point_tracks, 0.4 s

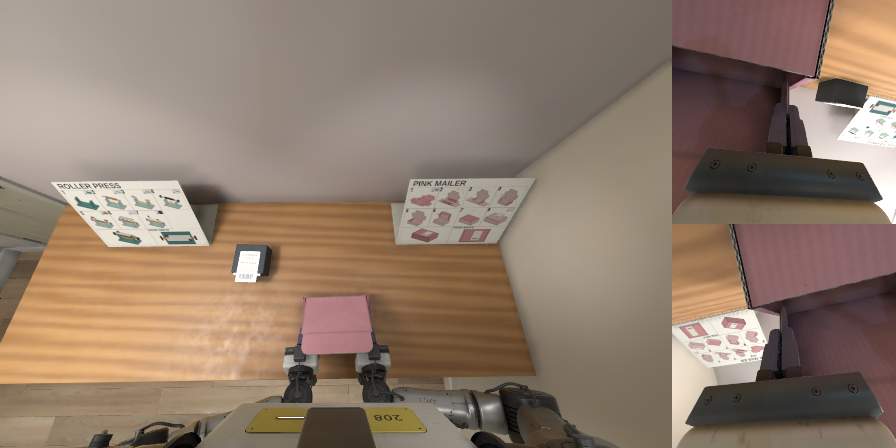R 105 346 712, -1 -59 81, -100 -3 -3, 2. L -100 349 710, -3 -59 81, -100 6 1, 2. Base. Head 0 69. Camera 907, 0 -36 -93
0: (373.5, 374.7, 0.615)
1: (371.4, 332.0, 0.712)
2: (364.5, 331.9, 0.712)
10: (299.5, 376.3, 0.612)
11: (299.9, 333.4, 0.710)
12: (306.9, 333.0, 0.709)
base: (0.000, 0.000, 0.000)
head: (-0.002, 1.198)

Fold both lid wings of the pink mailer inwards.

0: (372.8, 377.4, 0.630)
1: (370.8, 333.4, 0.721)
2: (364.5, 333.4, 0.720)
10: (299.9, 379.3, 0.630)
11: (300.6, 335.1, 0.719)
12: (306.8, 334.8, 0.719)
